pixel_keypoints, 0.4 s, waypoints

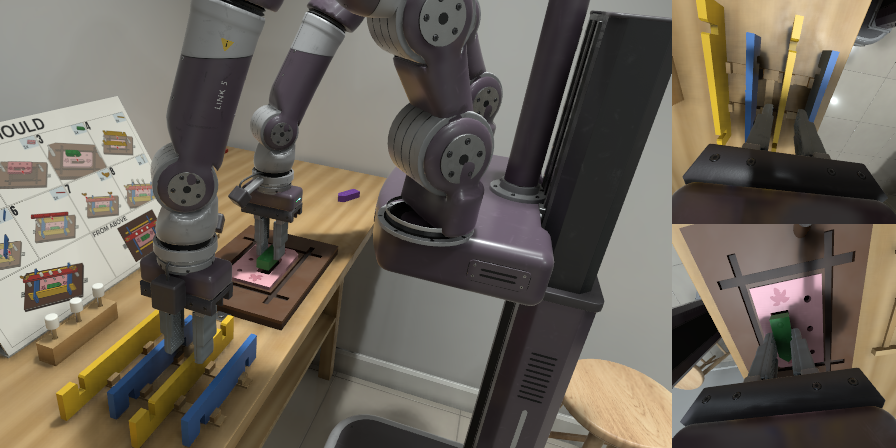R -118 45 900, -8 90 44, -94 -21 26, 23. L -184 151 623, -10 90 42, 94 23 -25, 32. Base. Camera 494, 9 -90 -43

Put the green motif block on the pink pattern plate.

R431450504438543507428540501 L351554500371687500336669501 B500500500
